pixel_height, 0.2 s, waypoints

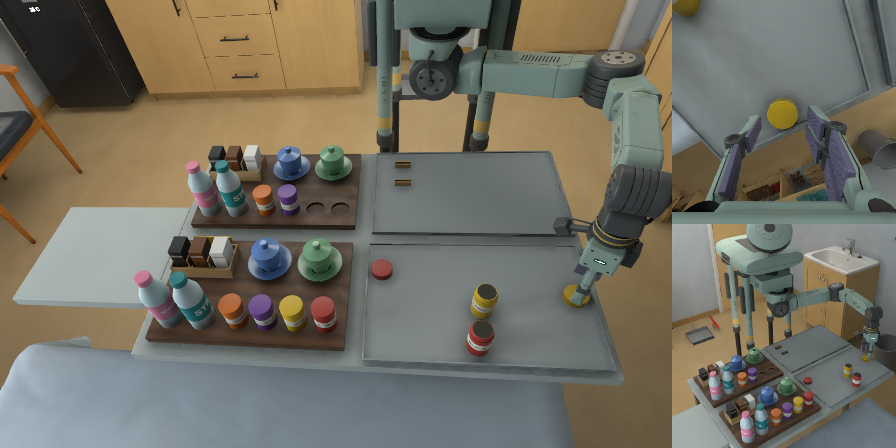R 389 745 457, 0 100 0, 56 -1 83, 57. Base. Camera 804, -8 76 65, 100 10 0

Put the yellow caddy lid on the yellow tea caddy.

R578290034500501500499 B500500500
